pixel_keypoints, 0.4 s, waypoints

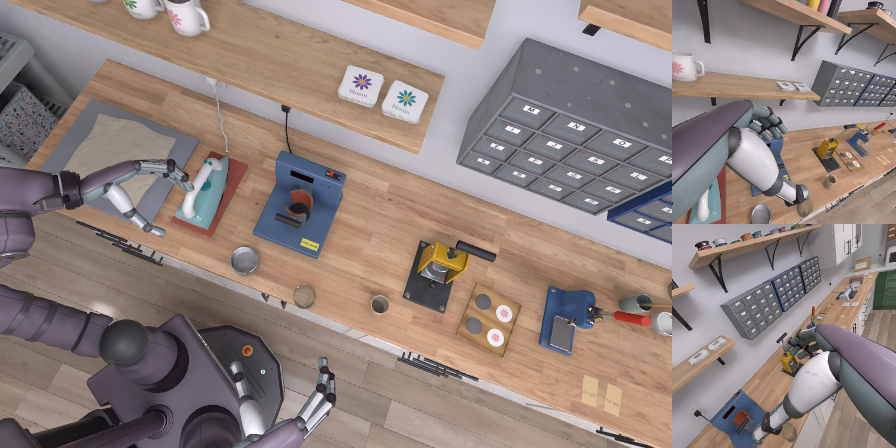R -88 222 601, -5 -59 81, 100 2 7, 114, tips 15 -24 137, 21 109 141, 4 109 141, -13 110 136, -28 111 118. L -311 -29 737, 67 49 56, -42 87 -26, 84, tips 14 6 140, 21 -92 141, 4 -93 141, -12 -94 136, -27 -97 121. Camera 1302, 9 -33 -94

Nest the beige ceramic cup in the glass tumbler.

R437833501 L369459631398541621428479619t501503499i500499500m500499500r500500500l500500500
